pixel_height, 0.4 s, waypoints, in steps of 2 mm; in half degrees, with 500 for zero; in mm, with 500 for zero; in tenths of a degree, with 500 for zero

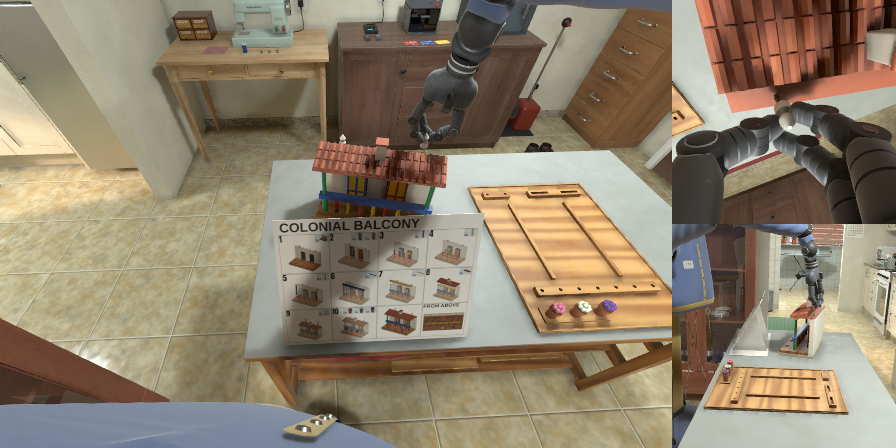R 235 431 672, -10 98 20, -92 -16 36, 0, tips 0 -11 175, 15 14 178, -15 0 174. Base. Camera 1480, 0 76 65, 100 0 0

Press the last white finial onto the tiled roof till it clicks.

R427136522500500500500t500517492i500478490m500494497 B500500500
